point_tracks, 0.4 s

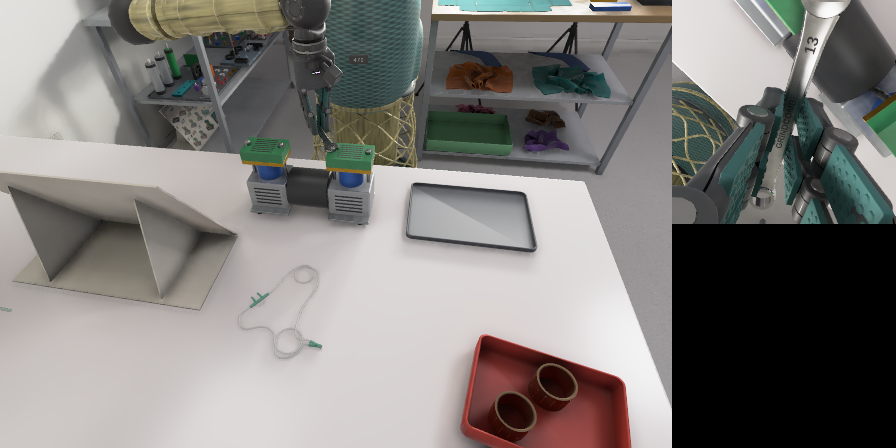R -41 -222 826, 5 71 70, -94 27 -21, 13. Base. Camera 603, -5 -70 -71
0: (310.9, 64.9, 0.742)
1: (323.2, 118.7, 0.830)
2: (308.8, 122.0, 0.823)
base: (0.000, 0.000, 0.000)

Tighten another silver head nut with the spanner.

0: (322.2, 63.4, 0.745)
1: (331.3, 118.3, 0.830)
2: (322.1, 119.2, 0.829)
